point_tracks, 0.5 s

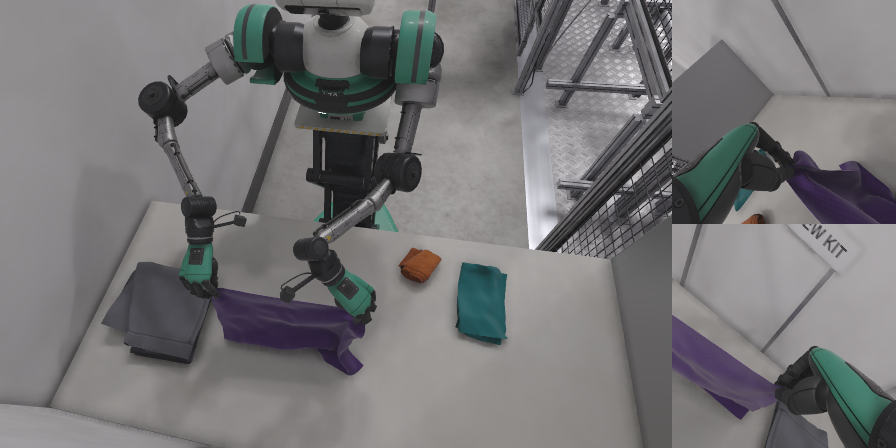R -310 172 953, 6 73 68, -9 68 -72, 0, tips 15 44 124, 22 53 126, 3 48 126, -12 47 122, -28 49 110. L 50 220 892, 19 56 81, -74 -47 49, 0, tips 14 -40 125, 22 -51 126, 9 -53 127, -13 -48 121, -28 -49 109. Base. Camera 1950, -8 -49 -87
0: (198.5, 259.6, 0.872)
1: (214.3, 287.7, 0.961)
2: (211.8, 294.1, 0.946)
3: (0.015, 0.044, 0.124)
4: (0.022, 0.053, 0.126)
5: (0.003, 0.048, 0.126)
6: (-0.012, 0.047, 0.122)
7: (-0.028, 0.049, 0.110)
10: (348.0, 295.4, 0.795)
11: (352.7, 313.3, 0.897)
12: (359.1, 318.2, 0.888)
13: (0.014, -0.040, 0.125)
14: (0.022, -0.051, 0.126)
15: (0.009, -0.053, 0.127)
16: (-0.013, -0.048, 0.121)
17: (-0.028, -0.049, 0.109)
base: (0.000, 0.000, 0.000)

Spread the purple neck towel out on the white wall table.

0: (210.2, 250.4, 0.923)
1: (224.2, 278.8, 1.010)
2: (221.9, 284.7, 0.995)
3: (0.020, 0.080, 0.102)
4: (0.019, 0.028, 0.114)
5: (0.005, 0.036, 0.119)
7: (-0.028, 0.050, 0.109)
10: (352.3, 285.5, 0.841)
11: (355.6, 302.4, 0.945)
12: (362.3, 306.3, 0.936)
13: (0.020, -0.081, 0.102)
14: (0.018, -0.026, 0.113)
15: (0.005, -0.038, 0.119)
16: (-0.013, -0.047, 0.121)
17: (-0.027, -0.049, 0.109)
